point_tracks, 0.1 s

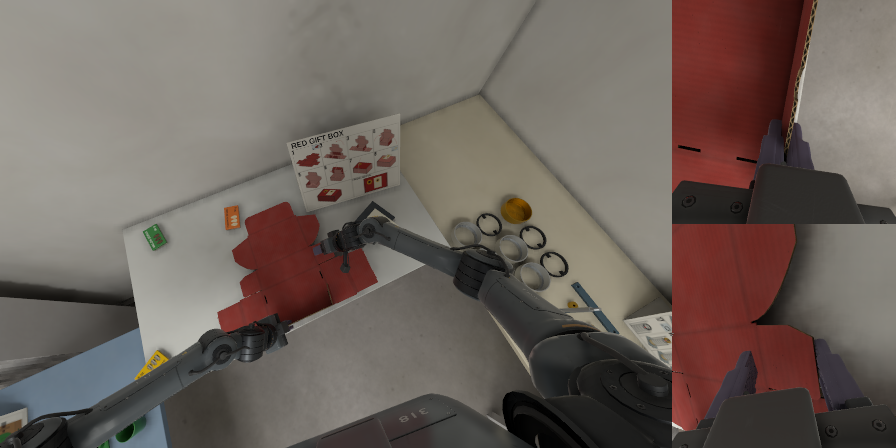R -44 93 943, -48 26 84, 83 -17 53, 60. L -160 335 829, 27 17 95, 40 87 -27, 7. Base. Camera 965, 0 -36 -93
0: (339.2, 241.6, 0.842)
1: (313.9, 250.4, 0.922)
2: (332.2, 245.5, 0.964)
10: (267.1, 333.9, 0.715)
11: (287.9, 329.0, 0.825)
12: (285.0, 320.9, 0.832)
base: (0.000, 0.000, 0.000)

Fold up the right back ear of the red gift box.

0: (334.0, 243.9, 0.836)
1: (310.3, 252.4, 0.919)
2: (329.1, 247.1, 0.959)
10: (272.2, 331.8, 0.726)
11: (290.1, 326.8, 0.838)
12: (288.0, 320.9, 0.844)
